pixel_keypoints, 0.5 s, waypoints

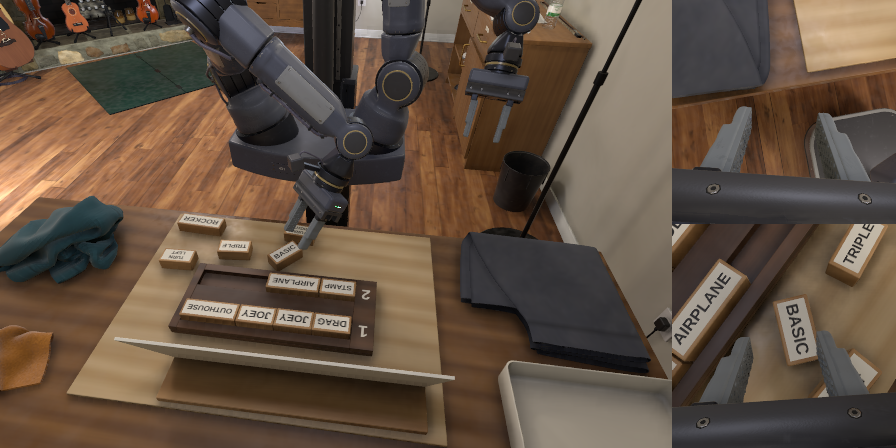R -78 21 777, -49 80 34, -53 -58 61, 50. L 305 -188 799, -20 95 23, -93 -26 26, 50. Base. Camera 629, 2 -73 -68

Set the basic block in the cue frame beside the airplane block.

R485427525471517523451490516 L661276500 B500500500
